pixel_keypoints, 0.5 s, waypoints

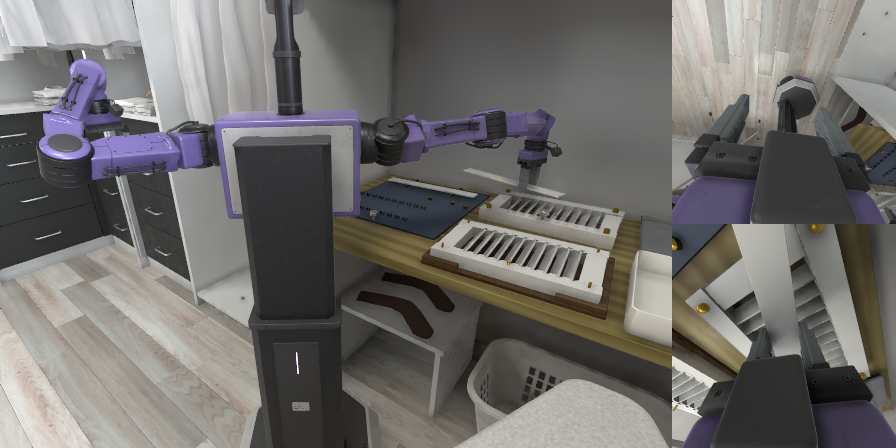R 676 -141 1312, 2 92 40, 87 -22 45, 40. L -644 -191 1059, 2 92 40, 63 -32 70, 94. Base. Camera 528, -2 -92 -40

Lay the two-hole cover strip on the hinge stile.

R696389500685440502694437498 L263334500295393500253405500 B495501366
